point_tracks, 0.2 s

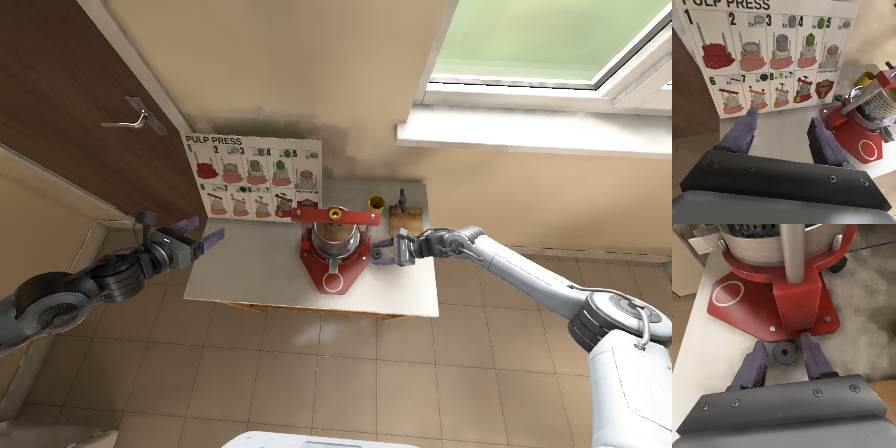R 137 101 810, -78 21 59, 7 -91 41, 48. L -330 12 612, 32 -41 85, 91 37 -16, 70. Base. Head 4 66. Camera 802, 0 -41 -91
0: (409.9, 247.5, 0.738)
1: (375.8, 262.8, 0.796)
2: (375.7, 243.3, 0.824)
10: (161.6, 251.9, 0.510)
11: (220.4, 234.3, 0.605)
12: (191.2, 221.2, 0.620)
base: (0.000, 0.000, 0.000)
head: (0.070, 1.151)

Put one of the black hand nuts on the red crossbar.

0: (409.9, 247.5, 0.738)
1: (375.7, 256.9, 0.804)
2: (375.7, 248.8, 0.816)
10: (161.5, 251.7, 0.510)
11: (220.3, 234.2, 0.605)
12: (191.2, 221.1, 0.620)
